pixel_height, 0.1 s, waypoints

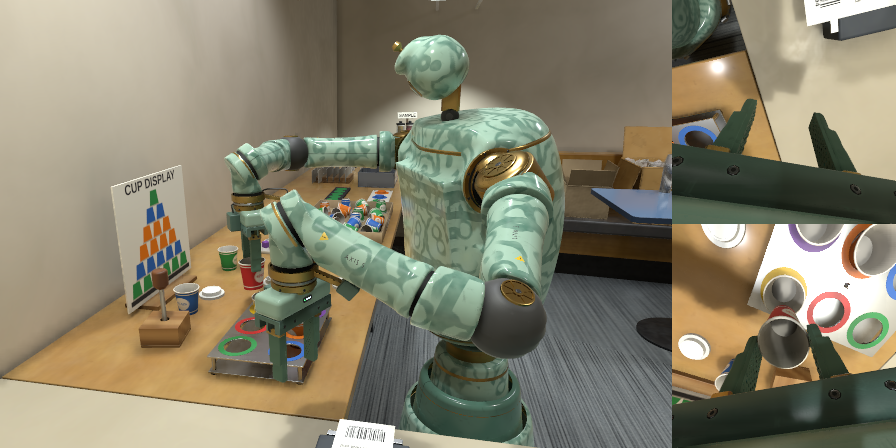R -184 366 976, 0 100 -1, 45 -1 -89, 48. L -60 386 617, 0 100 0, -60 -1 -80, 57. Base. Camera 518, 0 28 96, 100 1 0

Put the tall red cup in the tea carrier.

R251260153501500501498 L295359133501500500500 B510535547
